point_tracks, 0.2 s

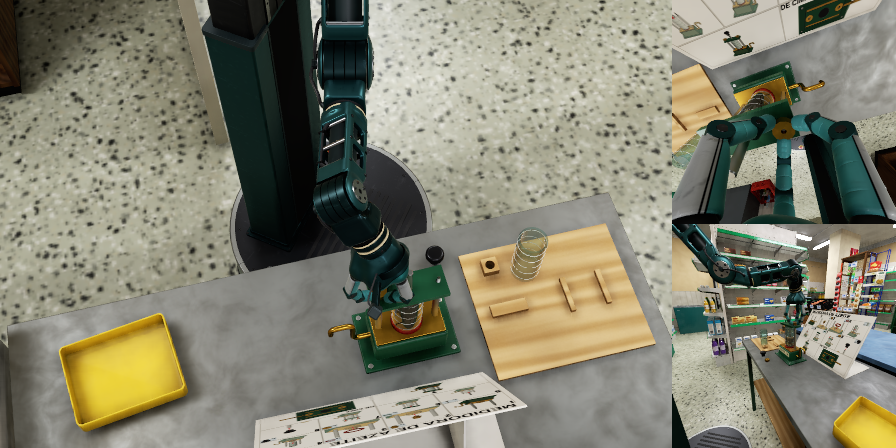R 71 110 1584, 3 48 88, -81 -50 30, 22, tips 0 -20 151, 16 9 151, -16 9 151. Base. Camera 1668, -4 -48 -88
0: (378.4, 256.8, 1.478)
1: (388.1, 295.5, 1.577)
2: (367.3, 282.4, 1.590)
3: (0.000, -0.020, 0.151)
4: (0.016, 0.009, 0.151)
5: (-0.016, 0.009, 0.151)
base: (0.000, 0.000, 0.000)

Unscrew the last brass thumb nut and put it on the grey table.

0: (378.1, 256.6, 1.478)
1: (385.6, 290.1, 1.582)
2: (369.7, 287.8, 1.585)
3: (0.000, -0.013, 0.148)
4: (0.005, 0.003, 0.145)
5: (-0.005, 0.003, 0.145)
